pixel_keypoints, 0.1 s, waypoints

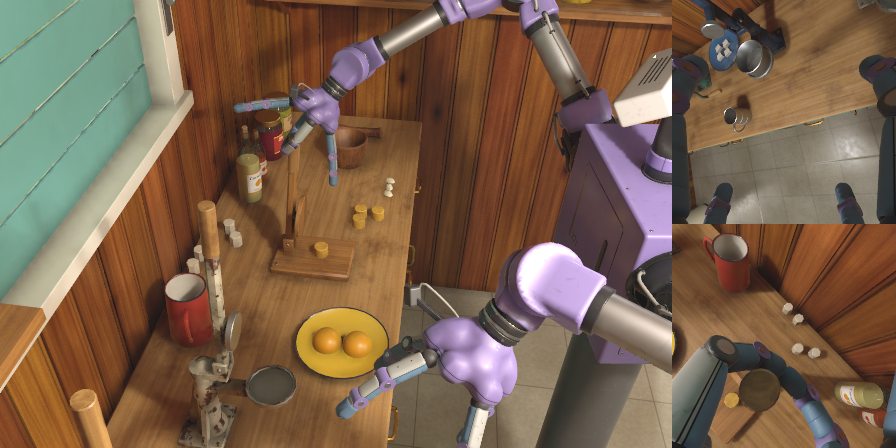R -128 -177 1617, -64 72 28, -3 -38 92, 0, tips 0 -11 165, 145 0 158, 0 6 164, -145 0 158. L 101 270 905, -56 75 35, -28 -57 78, 195, tips 0 110 179, 110 0 179, 0 -110 179, -110 0 179. Camera 1210, 0 -78 -62

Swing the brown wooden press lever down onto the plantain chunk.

R494337494465396501466393500t500519483i489500508m500475475r511500508 L629704500
